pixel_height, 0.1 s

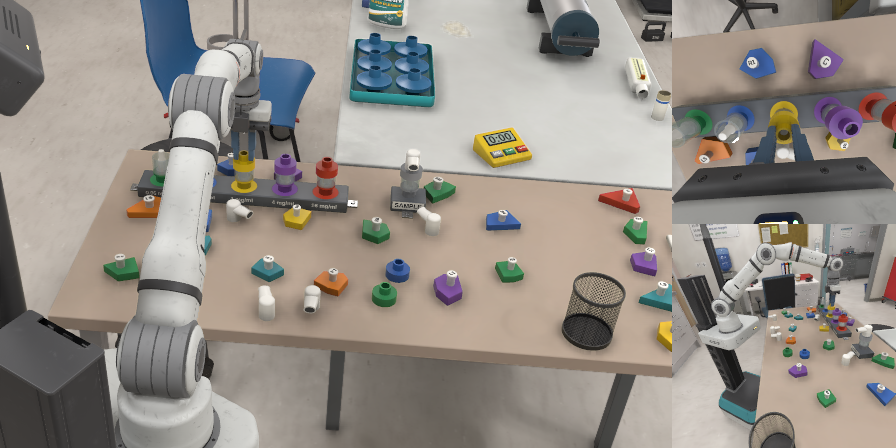R -143 998 1646, 0 100 1, 100 0 -7, 21. Base. Camera 1109, 3 58 81, 100 -5 0

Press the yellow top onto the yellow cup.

R243153110499500500515 B500500500
